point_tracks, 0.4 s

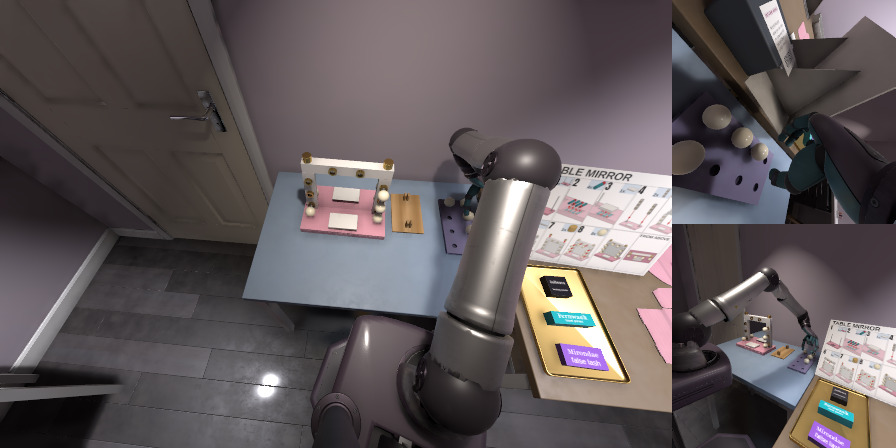R 452 -33 783, -12 89 44, 98 19 -11, 44, tips 15 18 124, 24 77 125, 6 77 126, -10 40 66, -22 39 60. Base. Camera 745, 0 -53 -85
0: (490.8, 176.2, 0.730)
1: (465.5, 210.9, 0.786)
2: (486.3, 214.5, 0.779)
3: (0.015, 0.018, 0.124)
4: (0.024, 0.077, 0.125)
5: (0.006, 0.077, 0.126)
6: (-0.010, 0.040, 0.066)
7: (-0.022, 0.039, 0.060)
base: (0.000, 0.000, 0.000)

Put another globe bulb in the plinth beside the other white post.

0: (489.9, 182.0, 0.750)
1: (465.8, 216.0, 0.801)
2: (486.3, 219.7, 0.794)
6: (-0.010, 0.040, 0.067)
7: (-0.021, 0.039, 0.060)
